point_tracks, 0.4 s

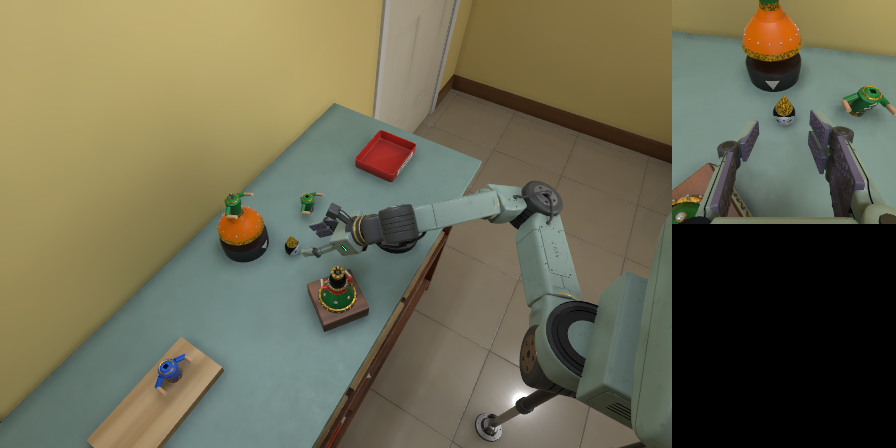R -53 40 956, -71 16 68, 37 -74 56, 58. Base. Camera 865, 0 -60 -80
0: (350.2, 232.3, 0.874)
1: (306.3, 252.5, 0.934)
2: (319.4, 227.4, 0.978)
base: (0.000, 0.000, 0.000)

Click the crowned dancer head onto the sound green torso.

0: (338.0, 234.9, 0.900)
1: (296.1, 254.4, 0.960)
2: (309.3, 229.8, 1.004)
